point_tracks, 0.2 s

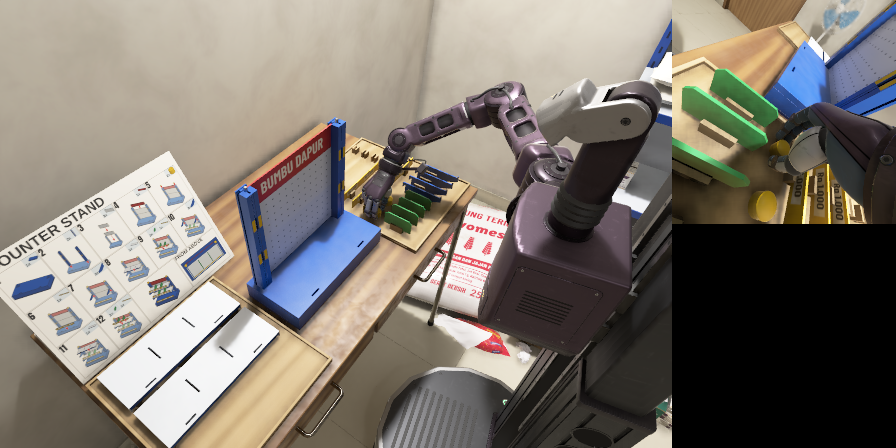R 115 -34 1220, -1 70 71, -66 53 -53, 23, tips 13 22 105, 20 58 105, 5 58 106, -9 34 55, -18 33 49. Base. Camera 873, 0 -70 -72
0: (380.6, 176.7, 1.134)
1: (381.9, 206.6, 1.231)
2: (372.2, 214.8, 1.209)
3: (0.013, 0.022, 0.105)
4: (0.020, 0.058, 0.105)
5: (0.005, 0.058, 0.106)
6: (-0.009, 0.034, 0.055)
7: (-0.018, 0.033, 0.049)
base: (0.000, 0.000, 0.000)

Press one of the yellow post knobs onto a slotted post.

0: (380.6, 176.7, 1.134)
1: (380.9, 207.5, 1.229)
2: (373.4, 213.8, 1.211)
3: (0.013, 0.028, 0.105)
4: (0.020, 0.052, 0.105)
5: (0.005, 0.052, 0.106)
7: (-0.018, 0.033, 0.050)
